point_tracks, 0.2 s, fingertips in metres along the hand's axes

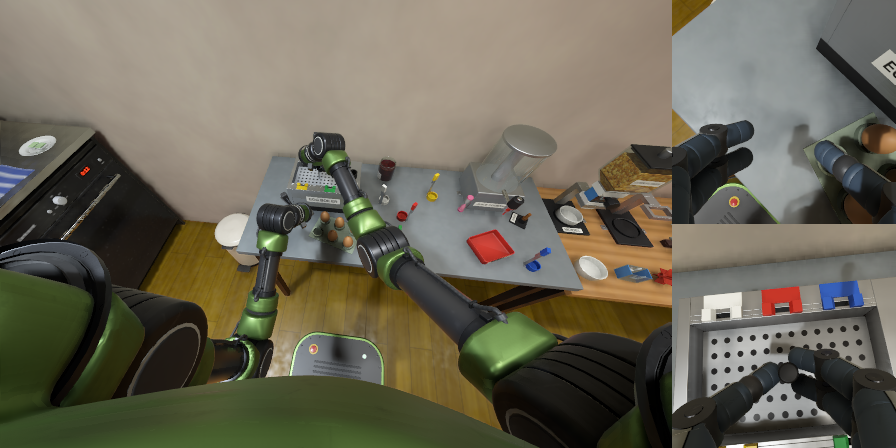R -73 -226 883, 8 4 100, 99 10 -8, 6, tips 0 -11 145, 12 12 146, -12 12 146. L -145 -5 806, -23 18 95, 83 -47 29, 46, tips 0 32 145, 12 -31 146, -12 -31 146. Base. Camera 808, 0 -53 -85
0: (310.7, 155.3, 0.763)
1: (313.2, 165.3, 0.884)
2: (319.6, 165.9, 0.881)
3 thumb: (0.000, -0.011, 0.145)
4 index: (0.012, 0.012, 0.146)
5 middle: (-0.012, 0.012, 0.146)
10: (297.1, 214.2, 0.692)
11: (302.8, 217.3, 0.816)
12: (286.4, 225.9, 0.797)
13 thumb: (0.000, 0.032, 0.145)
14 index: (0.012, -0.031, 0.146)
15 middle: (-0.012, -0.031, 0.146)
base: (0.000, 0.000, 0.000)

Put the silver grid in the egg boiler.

0: (311.8, 164.0, 0.797)
1: (314.7, 172.7, 0.917)
2: (319.5, 173.1, 0.916)
3 thumb: (0.000, -0.003, 0.142)
4 index: (0.012, 0.006, 0.143)
5 middle: (-0.012, 0.005, 0.143)
10: (297.2, 214.2, 0.692)
11: (302.9, 217.3, 0.816)
12: (286.4, 225.9, 0.796)
13 thumb: (0.000, 0.033, 0.145)
